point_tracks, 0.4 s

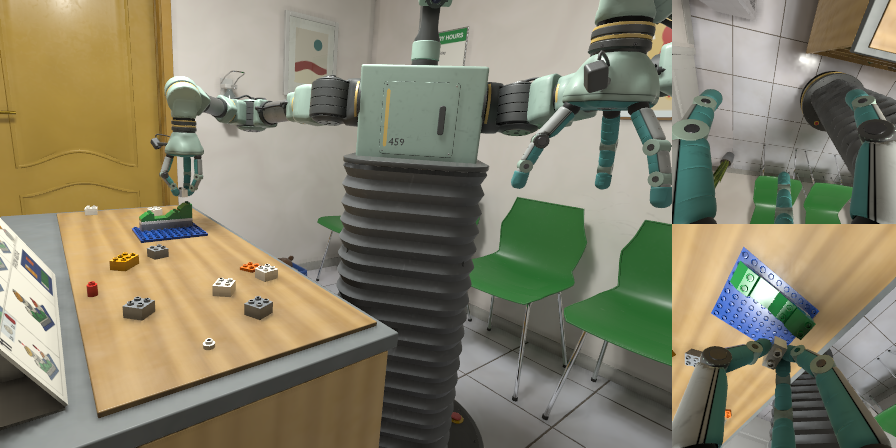R -394 -89 1034, -6 97 23, 73 -12 67, 8, tips 0 -25 146, 4 2 147, -7 3 147. L 316 -50 488, -5 97 24, -97 -10 20, 142, tips 0 82 147, 71 -41 147, -71 -41 147. Base. Camera 298, 6 -97 -23
0: (183.6, 142.7, 1.006)
1: (179.7, 189.5, 1.024)
2: (190.4, 188.9, 1.043)
3: (0.000, -0.025, 0.146)
4: (0.004, 0.002, 0.147)
5: (-0.007, 0.003, 0.147)
10: (611.0, 80.6, 0.460)
11: (519.9, 177.5, 0.505)
12: (664.4, 188.4, 0.472)
13: (0.000, 0.082, 0.147)
14: (0.071, -0.041, 0.147)
15: (-0.071, -0.041, 0.147)
base: (0.000, 0.000, 0.000)

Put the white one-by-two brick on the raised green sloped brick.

0: (188.4, 144.7, 1.043)
1: (184.5, 189.7, 1.064)
2: (195.2, 189.2, 1.080)
3: (0.000, -0.014, 0.142)
4: (-0.012, -0.007, 0.137)
5: (0.007, -0.004, 0.137)
10: (611.3, 80.6, 0.459)
11: (520.0, 177.6, 0.504)
12: (664.7, 188.5, 0.471)
